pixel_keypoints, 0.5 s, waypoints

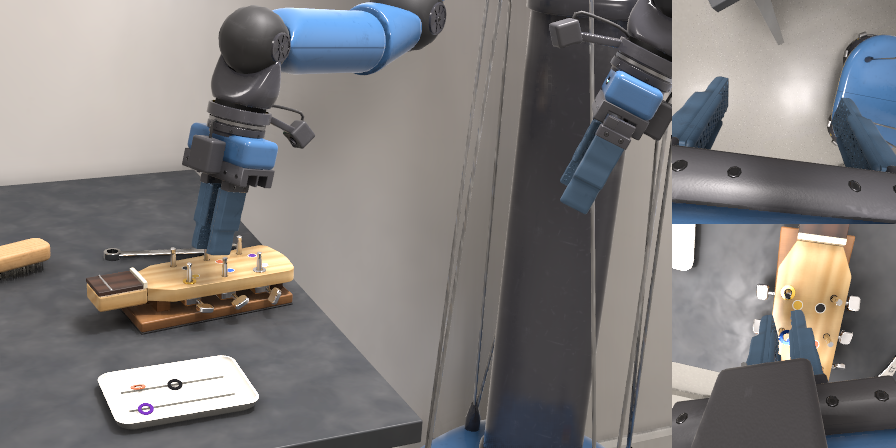R -136 19 1236, -22 96 17, -73 -28 62, 14. L 245 -37 1134, -43 86 28, 19 -22 96, 94. Camera 560, 5 -93 -36

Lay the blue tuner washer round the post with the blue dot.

R404370499392534500374522498 L798286500
